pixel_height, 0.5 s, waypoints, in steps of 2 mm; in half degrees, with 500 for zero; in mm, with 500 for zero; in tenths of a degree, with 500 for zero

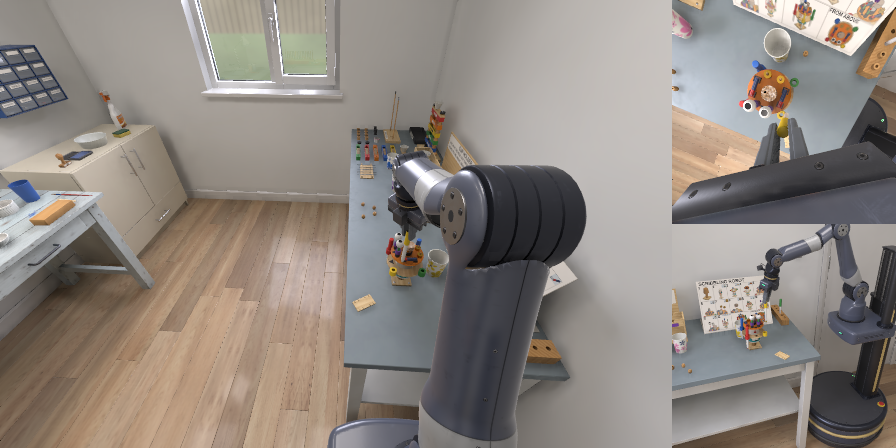R 207 490 536, 18 98 11, 59 -2 -81, 14. Base. Camera 1528, 0 65 76, 100 0 0

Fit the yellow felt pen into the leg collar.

R397240498500498501486 B500500500
